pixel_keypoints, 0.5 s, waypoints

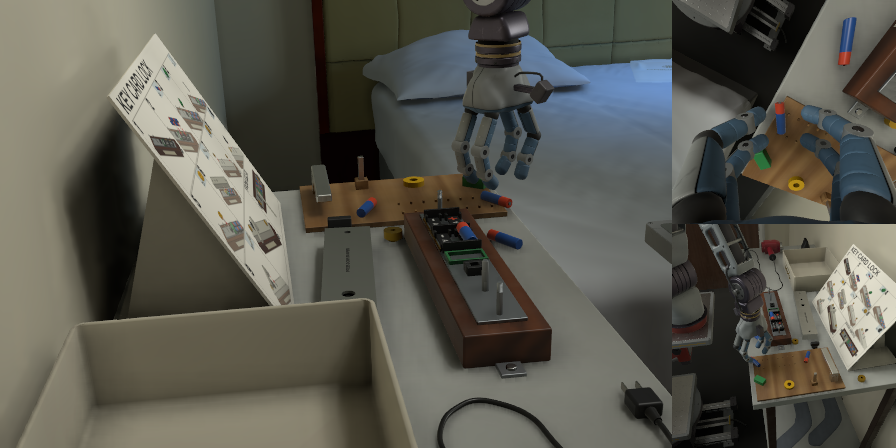R 223 -73 1128, 6 93 35, -81 25 -53, 39, tips 18 -27 146, 18 27 147, -18 27 146, -18 -27 146. Camera 1205, -5 -93 -36

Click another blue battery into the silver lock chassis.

R661307509672426508646440510t500501500i500499500m500499500r500501500
